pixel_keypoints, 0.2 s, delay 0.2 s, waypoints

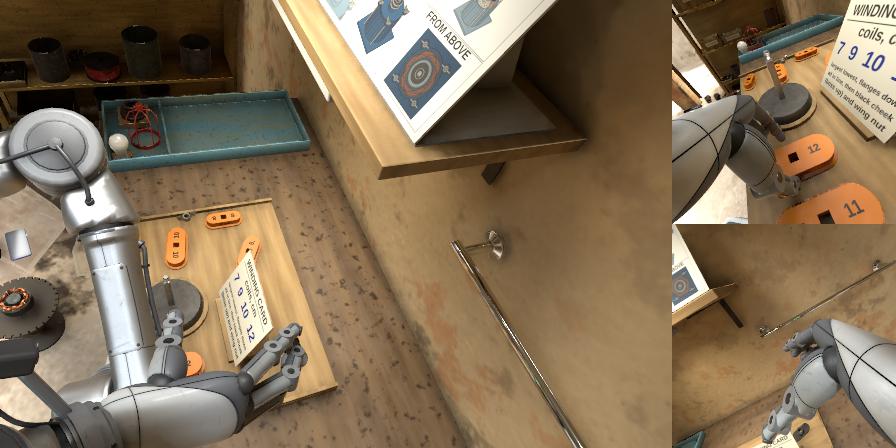R -105 106 447, 7 -38 92, 97 22 2, 104, tips 9 -10 133, 25 112 135, 7 113 135, -11 113 131. L -318 261 802, 11 54 84, 35 77 -54, 36, tips 13 -15 134, 16 -87 136, 7 -47 80, -11 -43 71. Camera 1674, 18 -62 -76

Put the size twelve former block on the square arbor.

R353792501338633501455673500 L294682503329729506325694500t501493500i500507500m500500500
